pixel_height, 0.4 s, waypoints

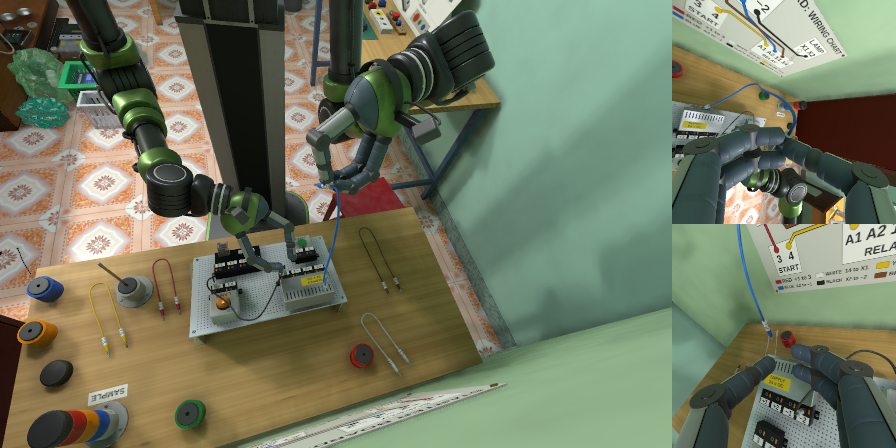R -27 566 248, 67 47 -57, -72 25 -64, 16, tips 0 -17 145, 12 16 146, -12 16 147. L 30 315 243, -47 67 -58, -69 -68 -23, 0, tips 0 8 130, 12 -8 131, -12 -5 130. Base. Camera 801, 12 86 51, 99 -13 0

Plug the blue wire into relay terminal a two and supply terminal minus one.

R305261228528547498499t500500500i500500500m500500500 L325184486500500500501t500497499i500505498m500500500 B500500500
